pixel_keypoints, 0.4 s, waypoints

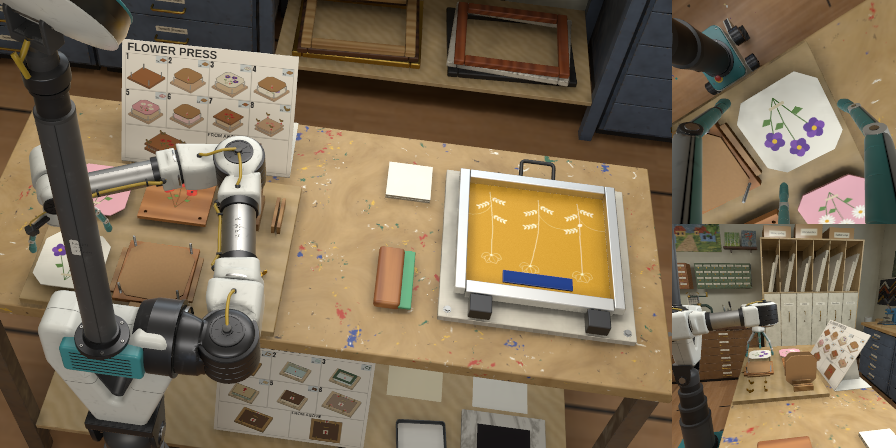R -573 68 1997, -6 61 79, -39 -74 55, 175, tips 0 -96 200, 83 48 200, -83 48 200. Base. Camera 1695, 6 -62 -78

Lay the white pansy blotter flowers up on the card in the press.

R232502507252602506232503506t500501500i500500500m501500499 B500500500
